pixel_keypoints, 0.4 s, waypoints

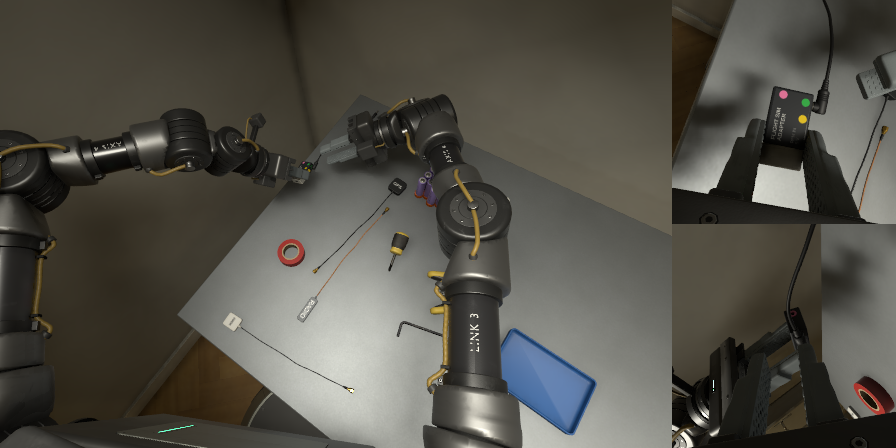R -16 -158 821, -89 26 39, 46 58 67, 22. L -88 -117 841, 58 8 81, 79 22 -58, 29. Base. Camera 793, -7 -42 -90

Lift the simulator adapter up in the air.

R541368501 L419398495464417496459416478 B500500500
